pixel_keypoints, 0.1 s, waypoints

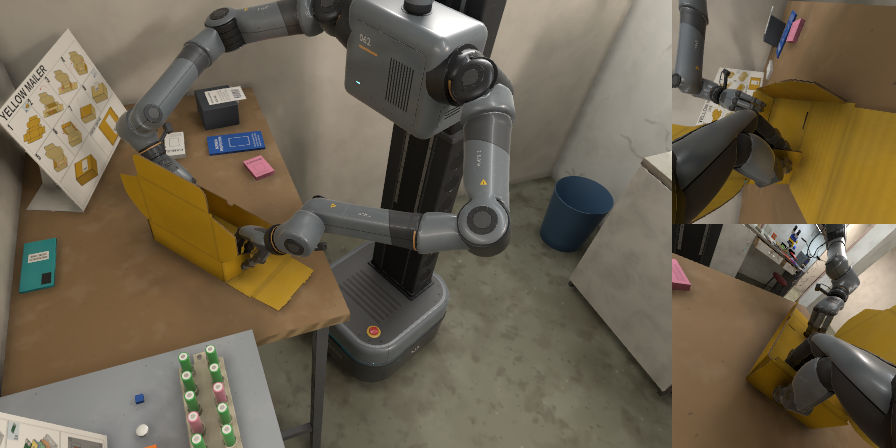R -383 -50 1268, -5 77 64, 84 38 -39, 7, tips 16 34 123, 24 57 124, 6 57 123, -14 44 56. L -212 90 1161, -51 72 47, 53 69 -49, 0, tips 15 -41 122, 24 -54 125, 6 -54 124, -13 -54 120. Base. Camera 1743, 5 -69 -72

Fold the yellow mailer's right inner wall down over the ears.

R346417503347471504353476507t504528489i499489496m500489495r500499501 L431505503411565503407556503t506476488i499516494m500509495r500504498 B500500500
